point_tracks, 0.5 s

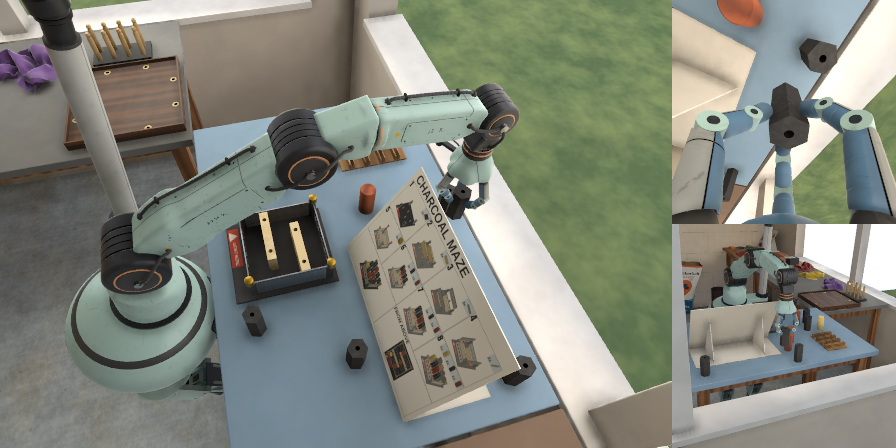R 281 -65 969, 2 54 84, 98 -19 10, 35, tips 0 -22 146, 24 13 147, -24 13 146. Base. Camera 932, 1 -55 -84
0: (471.8, 159.4, 0.868)
1: (446.9, 196.6, 0.967)
2: (469.8, 192.2, 0.972)
3: (0.000, -0.022, 0.146)
4: (0.024, 0.013, 0.147)
5: (-0.024, 0.013, 0.146)
base: (0.000, 0.000, 0.000)

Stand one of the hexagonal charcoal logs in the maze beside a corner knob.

0: (420.7, 134.8, 0.881)
1: (403.5, 174.5, 0.978)
2: (419.1, 169.5, 0.987)
3: (0.000, -0.015, 0.143)
4: (0.009, 0.006, 0.141)
5: (-0.009, 0.008, 0.140)
